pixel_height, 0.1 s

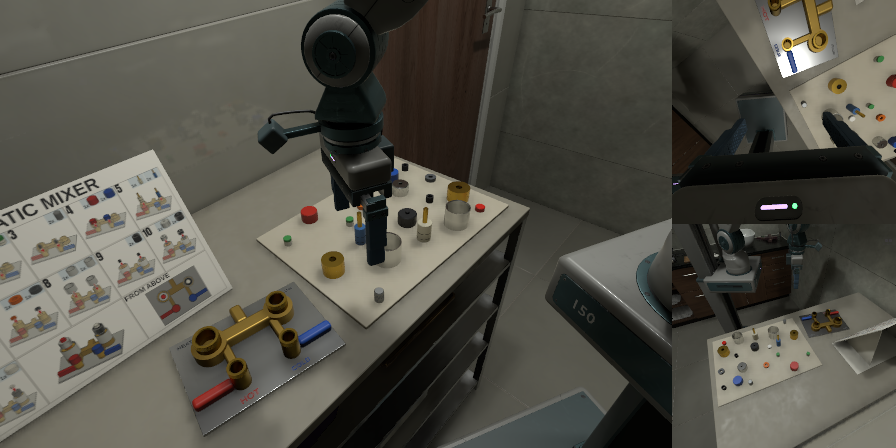R 2 320 396, 0 100 0, -33 0 95, 110. Base. Camera 571, -5 62 78, 100 8 0

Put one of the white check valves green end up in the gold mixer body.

R350224242500501501473 B500500500
